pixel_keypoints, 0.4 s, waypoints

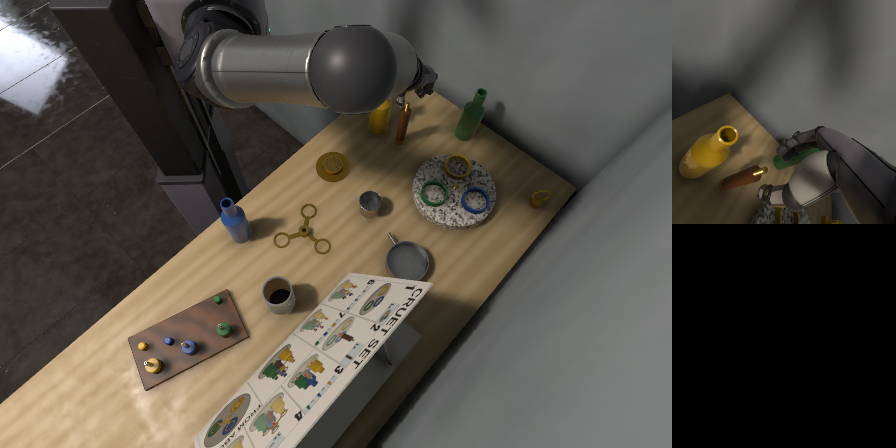R 156 -264 905, -1 41 91, 76 -59 27, 42, tips 12 12 104, 20 67 105, 5 67 105, -8 34 56. Base. Camera 873, 0 -42 -91

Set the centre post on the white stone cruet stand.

R583249507561327505584301507t500499500i500500500m500500500r500500500 B500500500
